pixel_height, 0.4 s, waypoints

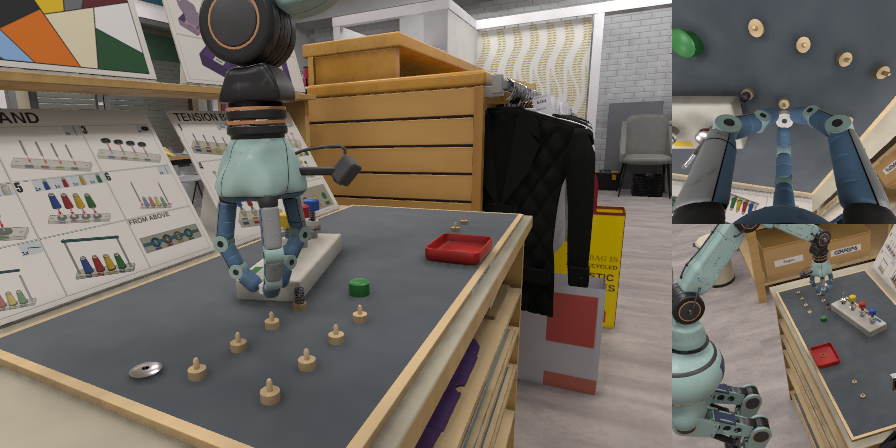R -79 157 459, 0 100 0, -68 0 -74, 16, tips 0 -16 146, 14 8 146, -14 8 146. Base. Camera 221, -1 21 98, 100 4 0

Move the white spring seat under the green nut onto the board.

R270301038499499500485t500503499i494497497m505498498 B500500500
